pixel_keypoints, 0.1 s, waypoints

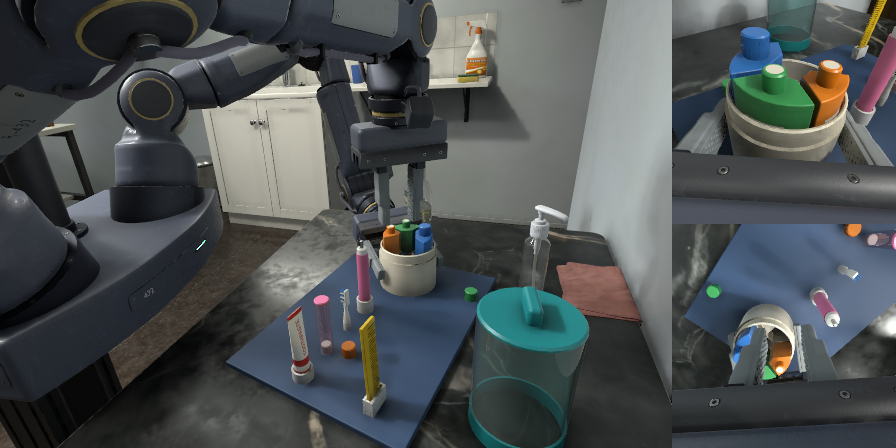R 85 -15 532, 7 91 41, -98 15 -15, 30. L 115 64 631, 27 60 -75, -96 17 -21, 89. Base. Camera 365, -8 -91 -41

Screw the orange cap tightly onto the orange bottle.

R536384433553515457523533420 L543493500541567500600550499 B500500500
